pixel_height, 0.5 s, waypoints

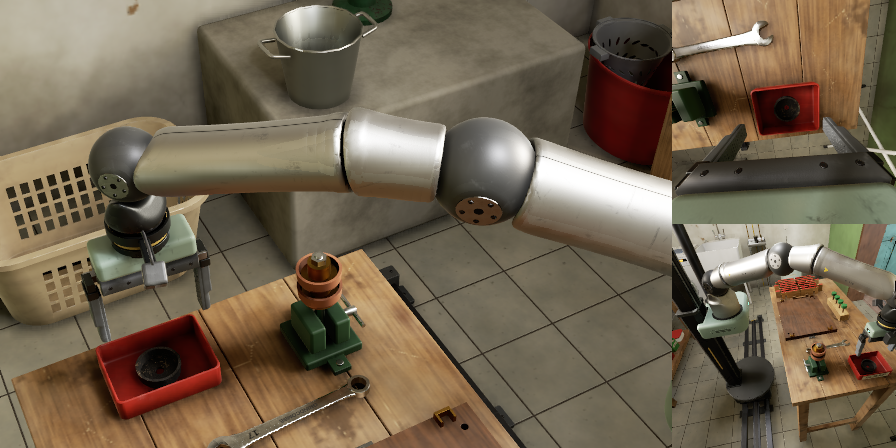R -217 861 795, 0 100 0, -91 0 -42, 110. Camera 973, 0 67 74, 100 0 0

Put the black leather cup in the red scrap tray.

R172258207500500500500
